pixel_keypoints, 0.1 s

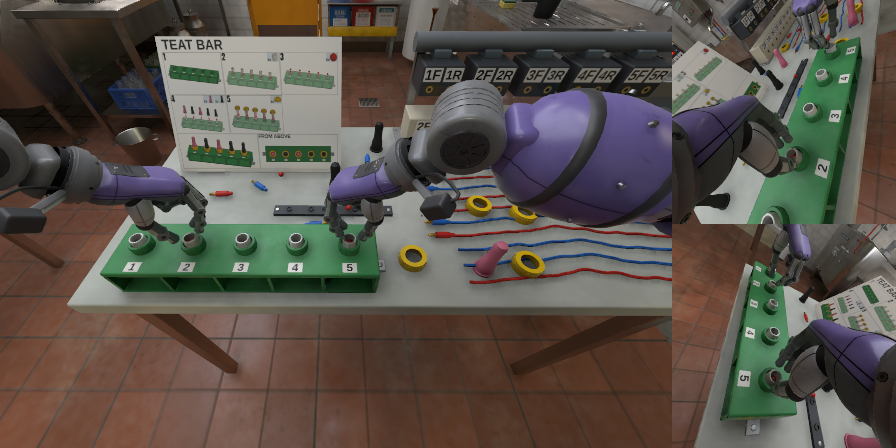R 26 10 426, 0 64 76, -92 -30 26, 21, tips 15 29 125, 24 65 125, 7 65 125, -10 40 65. L -246 10 424, 0 65 76, -72 53 -45, 22, tips 15 -28 125, 24 -65 126, 7 -65 125, -10 -40 65. Base. Head 0 50. Camera 1244, 0 -64 -77

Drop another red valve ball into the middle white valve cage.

R540396439545500451517485458t500500500i500500500m500500500 L294391433324502445354479452t500500500i500500500m500500500 B500500500
